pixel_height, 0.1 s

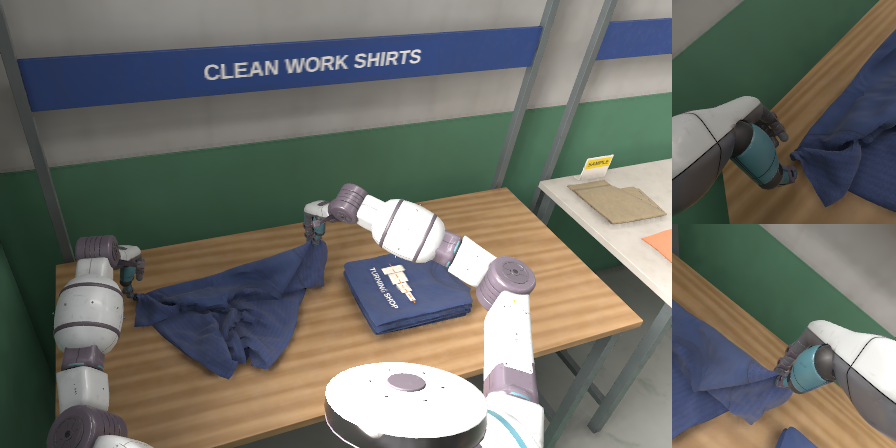R 20 1085 1291, -4 100 7, -51 -8 86, 0, tips 22 52 154, 34 67 156, 6 63 154. L -490 1169 1144, 0 100 1, 2 1 -100, 47, tips 22 -25 153, 30 -92 154, 6 -92 154. Base. Camera 1262, 5 62 78, 100 -8 0

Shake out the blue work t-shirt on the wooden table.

R314237178t503533486i495476489m501491496 L134288096500492499499t500500500i500500500m500500500 B500500500
